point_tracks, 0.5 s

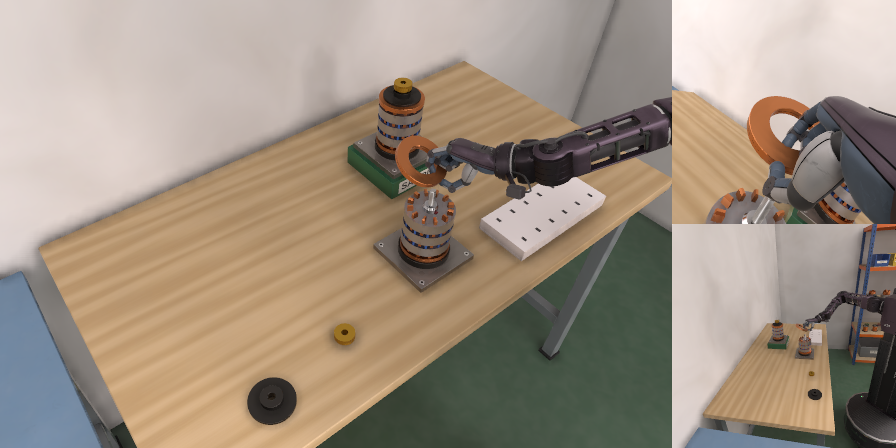R 179 -83 1005, -59 49 65, -65 -76 -3, 9, tips 15 24 91, 15 53 92, 5 38 52, -8 36 47, -18 35 43. Base. Camera 891, 0 -69 -72
0: (484.5, 138.3, 0.927)
1: (439.1, 183.1, 1.005)
2: (428.7, 170.9, 1.004)
3: (0.015, 0.024, 0.091)
4: (0.015, 0.053, 0.092)
5: (0.005, 0.038, 0.052)
6: (-0.008, 0.036, 0.047)
7: (-0.018, 0.035, 0.043)
base: (0.000, 0.000, 0.000)

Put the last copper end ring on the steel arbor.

0: (484.5, 137.9, 0.927)
1: (437.4, 180.7, 1.005)
2: (430.3, 172.3, 1.004)
3: (0.017, 0.044, 0.080)
4: (0.020, 0.033, 0.077)
5: (0.005, 0.038, 0.053)
7: (-0.018, 0.034, 0.043)
base: (-0.039, 0.007, -0.001)
